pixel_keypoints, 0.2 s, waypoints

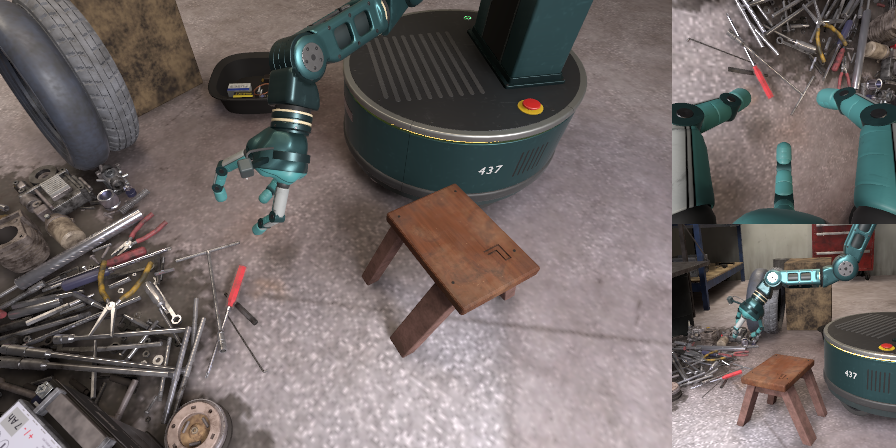R -145 -31 648, -53 64 56, -44 -77 46, 76, tips 0 -46 153, 40 23 153, -40 23 153. Camera 719, -4 -62 -79

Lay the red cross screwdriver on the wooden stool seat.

R447407527426517523406450525t500500500i500500500m499500500
